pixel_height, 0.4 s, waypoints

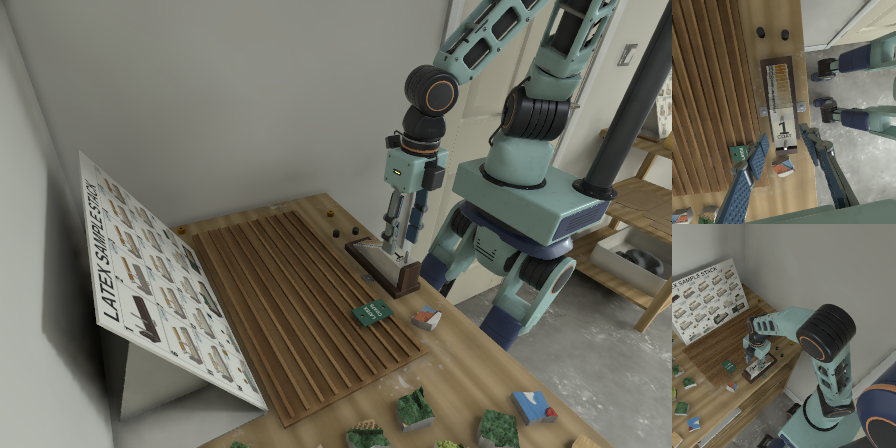R 157 420 608, 0 100 0, 78 0 63, 55. Base. Camera 533, 4 55 84, 100 -7 0

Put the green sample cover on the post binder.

R399233133500465500500 B500500500
